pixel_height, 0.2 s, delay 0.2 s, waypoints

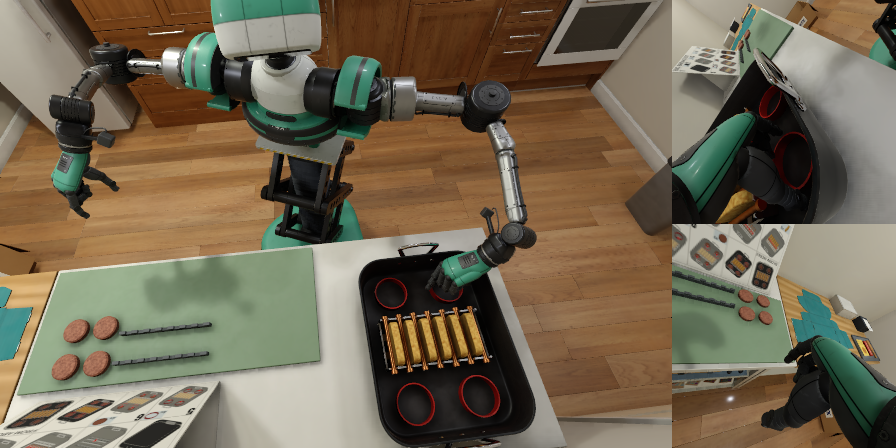R -608 645 459, 0 100 0, -47 0 -88, 52, tips 15 0 125, 15 92 125, 6 44 74, -10 40 66, -21 39 60. L 276 811 293, 0 98 -22, 99 3 10, 63, tips 15 7 124, 15 -100 126, 6 -43 74, -10 -41 66, -21 -39 59. Base. Camera 846, -2 86 51, 100 2 0

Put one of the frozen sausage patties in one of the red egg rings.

R099199201500500500493t500505500i500493500m500500499r500500498l500500499 L441282075502484502499t500500500i500500500m500500500r500500499l501500500 B500500500
